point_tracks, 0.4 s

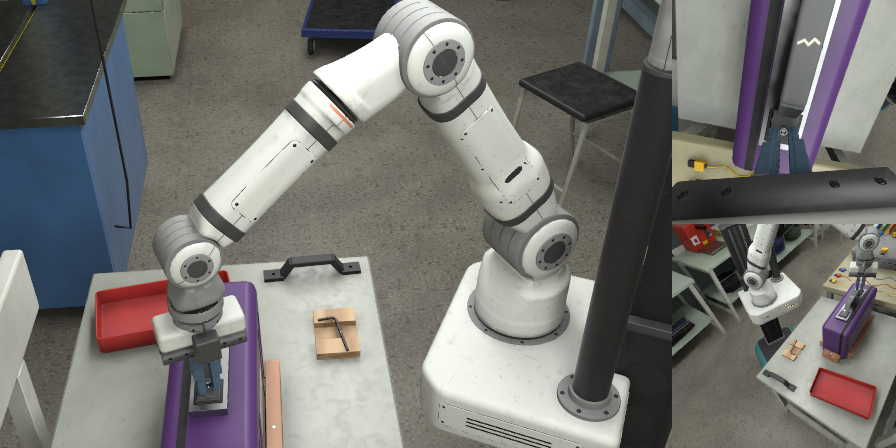R -173 214 1107, 2 81 59, 93 -24 30, 9. Base. Camera 1793, -2 -81 -59
0: (196.7, 314.6, 1.036)
1: (196.8, 383.6, 1.102)
2: (217.5, 377.4, 1.111)
base: (0.000, 0.000, 0.000)

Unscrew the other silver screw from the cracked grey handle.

0: (200.2, 312.0, 1.039)
1: (207.6, 383.2, 1.101)
2: (213.3, 372.7, 1.117)
base: (0.000, 0.000, -0.001)
